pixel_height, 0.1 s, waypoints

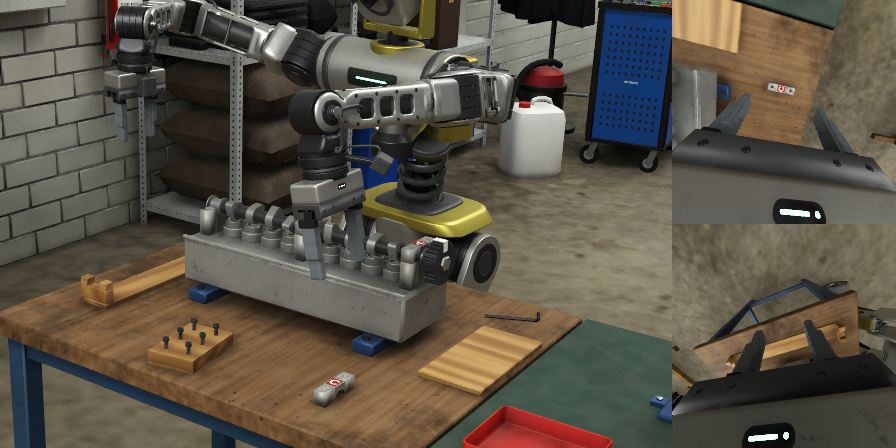R -365 512 2066, 0 100 0, 66 0 75, 54. L 23 530 1437, 17 98 -11, -56 0 -83, 88. Base. Camera 738, 1 31 95, 100 -4 0

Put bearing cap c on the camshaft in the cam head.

R135131226499499500500 L337260208500501500500 B500500500
